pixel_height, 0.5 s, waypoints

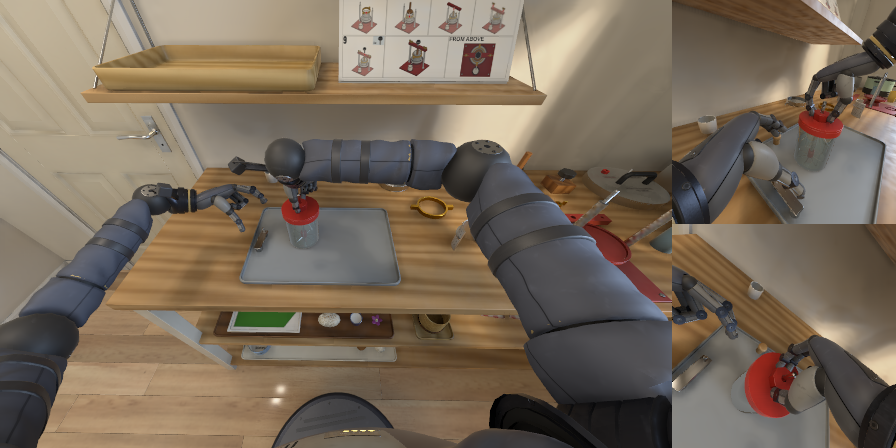R -101 402 462, -1 100 1, 3 -1 100, 28, tips 15 24 124, 24 66 125, 6 69 125, -10 43 56, -22 42 51. L -234 432 453, 73 66 -17, -44 27 -85, 85, tips 15 4 124, 24 -95 125, 6 -96 125, -10 -40 66, -21 -39 60. Camera 554, 0 72 69, 100 0 0

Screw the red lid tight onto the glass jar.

R298202151500500500513t500492500i500507500m500508500r500500501l501499500 L252216111519530519465t500486500i500523500m500524500r500500500l500500500
